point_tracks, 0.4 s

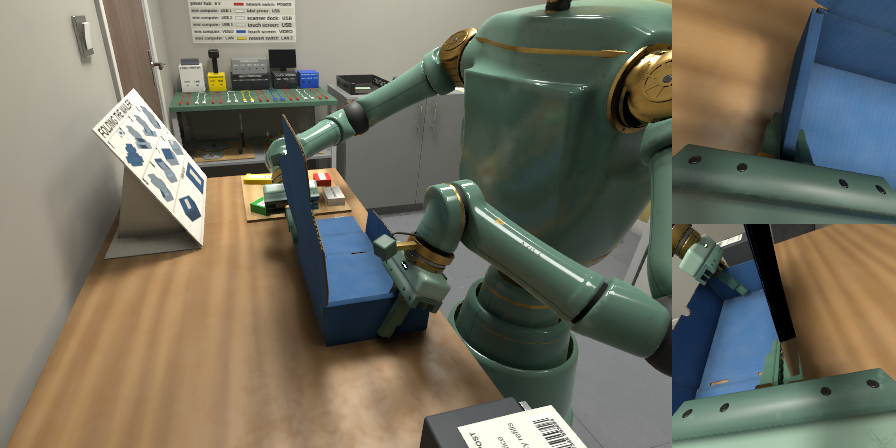R -74 24 809, 20 83 -53, -97 12 -19, 3. L 76 157 639, -42 85 33, -24 -45 86, 9. Base. Camera 1258, 1 -88 -47
0: (288.5, 187.4, 0.873)
1: (303.0, 234.3, 0.811)
2: (291.5, 235.7, 0.807)
10: (421.5, 260.8, 0.600)
11: (380.6, 317.8, 0.652)
12: (387.0, 330.2, 0.627)
base: (0.000, 0.000, 0.000)

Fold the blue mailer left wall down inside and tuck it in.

0: (289.0, 188.7, 0.872)
1: (303.0, 236.2, 0.813)
2: (292.9, 237.6, 0.809)
10: (421.0, 259.3, 0.600)
11: (378.7, 313.6, 0.657)
12: (388.3, 331.9, 0.621)
